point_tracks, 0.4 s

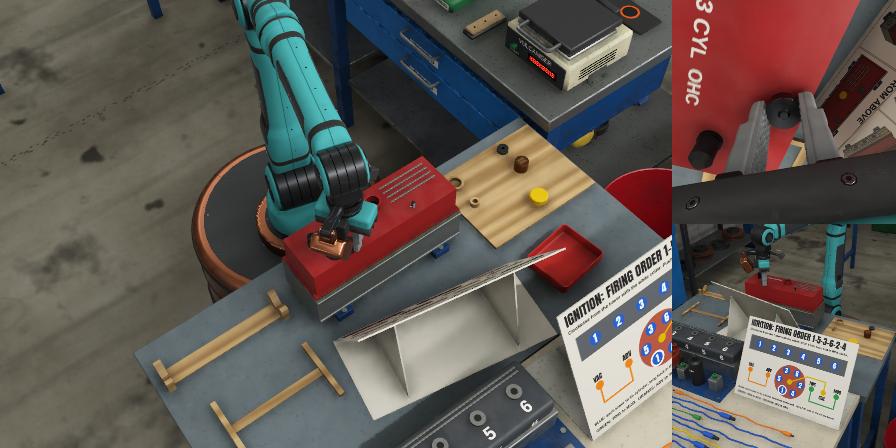R 26 36 1651, 7 59 81, 92 27 -27, 25. Camera 1553, -7 -58 -81
0: (344.5, 204.4, 1.554)
1: (337.7, 238.0, 1.657)
2: (358.8, 244.2, 1.645)

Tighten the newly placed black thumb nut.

0: (344.6, 204.5, 1.554)
1: (343.6, 239.7, 1.654)
2: (353.1, 242.5, 1.648)
